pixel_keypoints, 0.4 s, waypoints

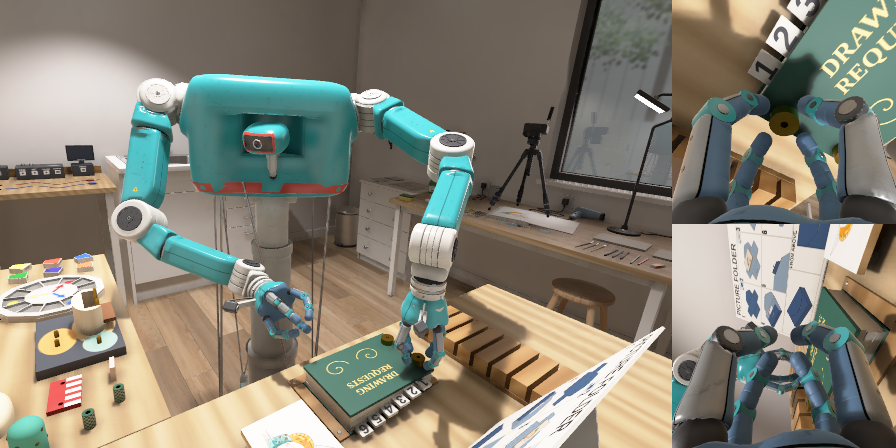R -64 181 669, 63 28 -72, 44 64 63, 20, tips 0 -17 123, 17 0 123, 0 17 123, -17 0 123. L 152 240 678, -5 96 29, -89 9 -45, 36, tips 0 25 123, 25 0 123, 0 -24 123, -25 0 124. Base. Camera 477, 5 -96 -29

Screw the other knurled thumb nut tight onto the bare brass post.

R431605500459640503468653498t500500500i500500500m500500499r500500500 L588608503575704496586686509t500495500i494500500m500505500r506500500 B500500500
